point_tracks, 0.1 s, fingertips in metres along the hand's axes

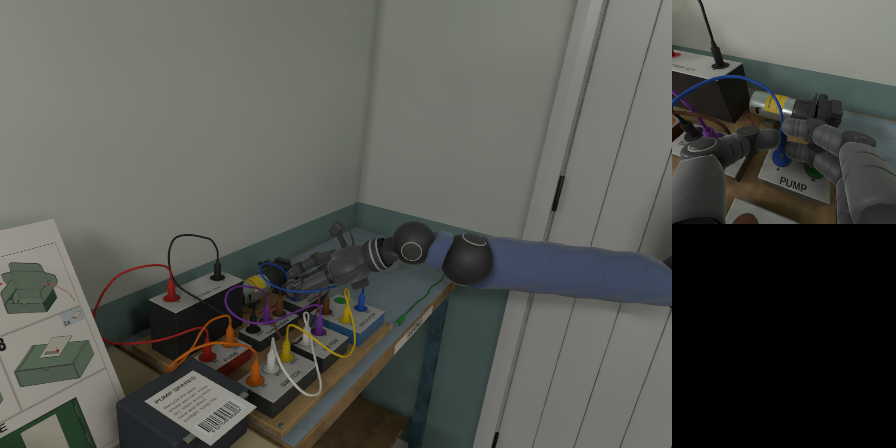R -90 118 904, -87 32 38, 29 -30 91, 3, tips 0 -16 159, 15 7 160, -15 12 161. Base. Camera 1304, 8 -94 -33
0: (342.1, 265.1, 0.857)
1: (287.4, 284.7, 0.893)
2: (291.7, 280.0, 0.914)
3 thumb: (0.000, -0.016, 0.159)
4 index: (0.015, 0.007, 0.160)
5 middle: (-0.015, 0.012, 0.161)
base: (0.000, 0.000, 0.000)

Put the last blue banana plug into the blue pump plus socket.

0: (345.6, 267.0, 0.857)
1: (290.9, 286.3, 0.894)
2: (294.7, 282.1, 0.912)
3 thumb: (0.000, -0.010, 0.156)
4 index: (0.015, 0.002, 0.158)
5 middle: (-0.015, 0.008, 0.158)
